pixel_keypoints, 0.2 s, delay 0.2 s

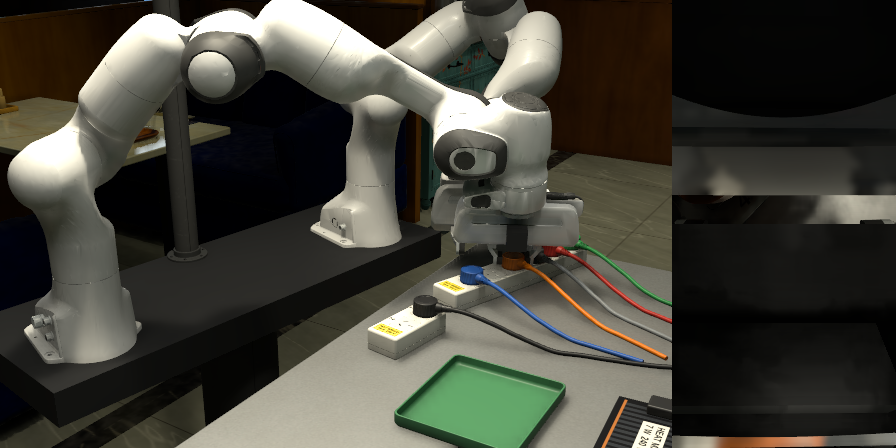R 297 56 1413, 5 85 52, 99 3 -14, 36. L 262 43 1453, -9 94 -34, -99 -5 14, 80. Camera 588, -2 -94 -34

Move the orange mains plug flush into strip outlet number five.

R681445497671539495683539499 L654449501620540502681549502
